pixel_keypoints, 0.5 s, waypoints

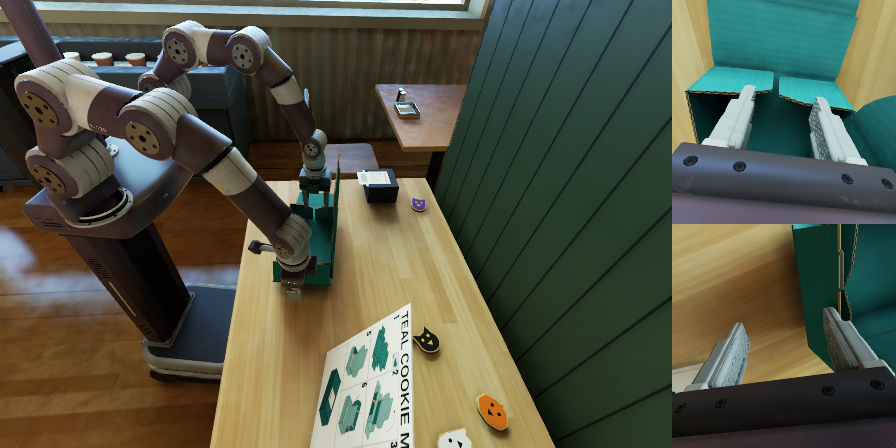R -91 140 783, -3 54 84, 8 -84 54, 75. L -65 -65 1054, -1 72 69, 99 8 -6, 55. Base. Camera 1545, 3 -72 -69

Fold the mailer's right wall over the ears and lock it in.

R462544584465577617469521571 L478427507492473506466470506 B500500500
